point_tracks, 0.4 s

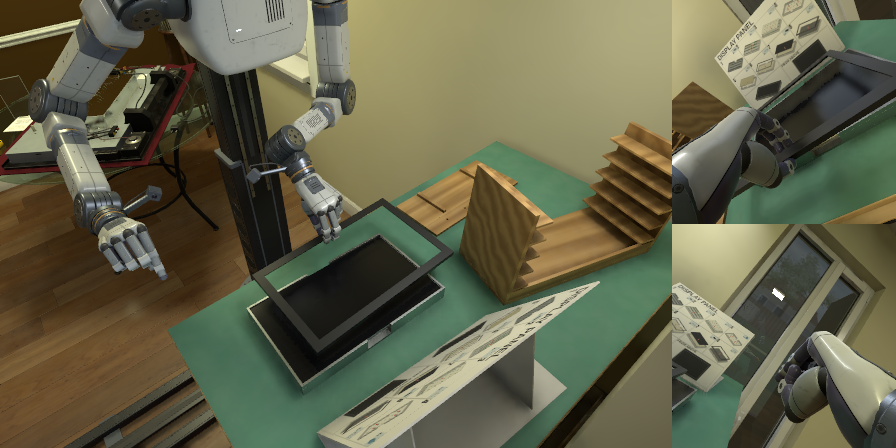R -302 86 721, 58 81 -8, 35 -34 -87, 0, tips 21 44 80, 17 48 125, 6 43 74, -10 40 66, -23 39 60. L -26 25 967, 20 83 53, -59 -33 74, 14, tips 15 -33 123, 23 -62 125, 6 -62 125, -10 -43 56, -22 -41 51. Base. Camera 763, -5 -74 -68
0: (121.0, 216.8, 0.731)
1: (159.2, 274.6, 0.730)
2: (159.0, 271.8, 0.712)
3: (0.021, 0.044, 0.080)
4: (0.017, 0.048, 0.125)
5: (0.006, 0.043, 0.074)
6: (-0.010, 0.040, 0.066)
7: (-0.023, 0.039, 0.060)
10: (311.8, 188.4, 0.904)
11: (319.6, 231.2, 0.979)
12: (327.9, 236.3, 0.954)
13: (0.015, -0.033, 0.123)
14: (0.023, -0.062, 0.125)
15: (0.006, -0.062, 0.125)
16: (-0.010, -0.043, 0.056)
17: (-0.022, -0.041, 0.051)
base: (0.000, 0.000, 0.000)

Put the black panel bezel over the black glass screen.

0: (120.9, 216.9, 0.730)
1: (159.1, 274.6, 0.730)
2: (159.0, 271.9, 0.712)
4: (0.018, 0.049, 0.124)
10: (305.2, 203.0, 0.860)
11: (314.1, 247.0, 0.933)
12: (318.9, 250.8, 0.919)
13: (0.017, -0.053, 0.116)
14: (0.022, -0.051, 0.122)
15: (0.005, -0.051, 0.120)
17: (-0.021, -0.041, 0.052)
